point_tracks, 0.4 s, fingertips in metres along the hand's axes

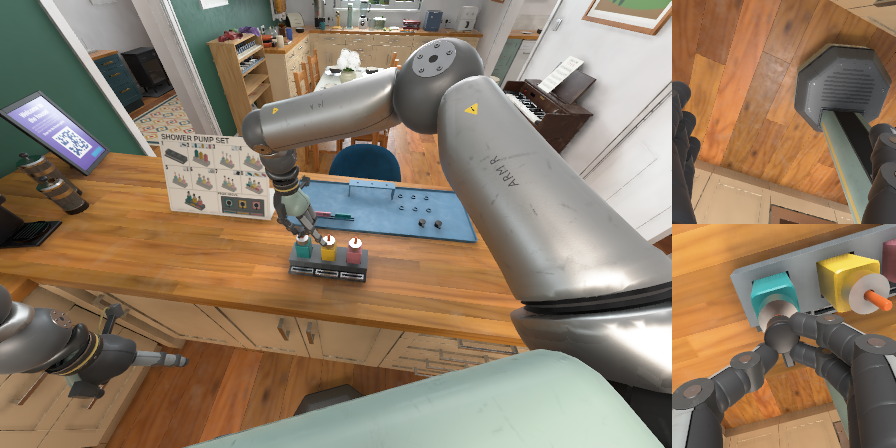R -106 21 640, 7 72 69, 95 16 -27, 8, tips 0 -13 144, 23 13 146, 0 12 145, -23 84 143. L -405 305 466, 0 67 75, 98 -16 15, 126, tips 0 76 145, 23 -74 147, 0 -74 147, -23 -74 147. Base. Camera 1590, 0 -67 -75
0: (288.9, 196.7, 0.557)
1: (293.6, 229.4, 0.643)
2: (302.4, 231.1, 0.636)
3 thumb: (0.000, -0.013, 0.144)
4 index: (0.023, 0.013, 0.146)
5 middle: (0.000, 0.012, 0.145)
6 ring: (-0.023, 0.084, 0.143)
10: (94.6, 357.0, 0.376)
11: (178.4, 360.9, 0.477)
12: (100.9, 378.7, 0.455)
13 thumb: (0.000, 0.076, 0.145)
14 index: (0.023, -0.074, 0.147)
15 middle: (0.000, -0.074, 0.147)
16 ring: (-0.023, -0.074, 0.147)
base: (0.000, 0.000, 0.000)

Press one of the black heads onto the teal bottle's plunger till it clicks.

0: (288.5, 197.0, 0.550)
1: (294.9, 229.1, 0.639)
2: (301.2, 230.4, 0.633)
3 thumb: (0.000, 0.011, 0.131)
4 index: (0.023, -0.011, 0.134)
5 middle: (0.000, -0.008, 0.136)
6 ring: (-0.023, 0.089, 0.140)
10: (94.9, 356.4, 0.377)
11: (178.6, 360.5, 0.477)
12: (101.1, 378.3, 0.456)
